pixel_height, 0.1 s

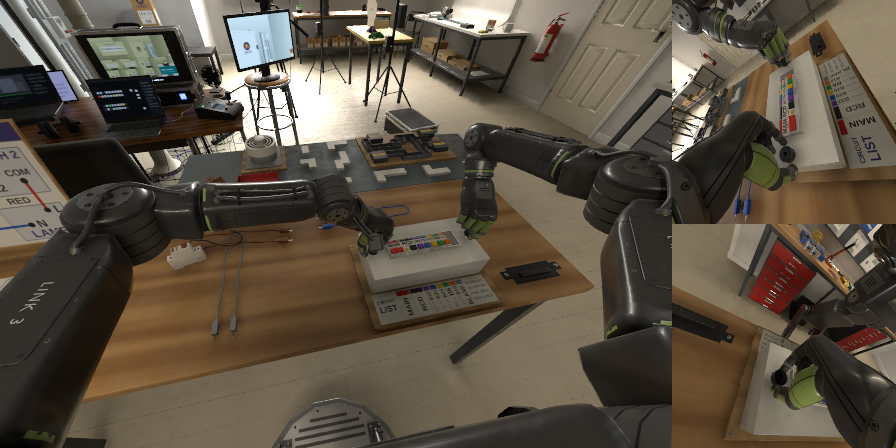R 343 461 411, -1 100 -1, -6 -1 -100, 10, tips 16 30 124, 15 64 126, 7 45 63, -10 43 56, -22 42 51. L 90 464 358, 0 100 1, -85 0 -52, 20, tips 15 -23 124, 15 -71 125, 7 -43 73, -10 -41 64, -21 -39 59. Camera 564, 0 73 69, 100 0 0

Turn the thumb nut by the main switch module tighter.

R468230101500500500490t502523492i504477491m500500500r500500500l500500500 L372247100500461500501t500500500i500501499m500500501r500500501l500500500
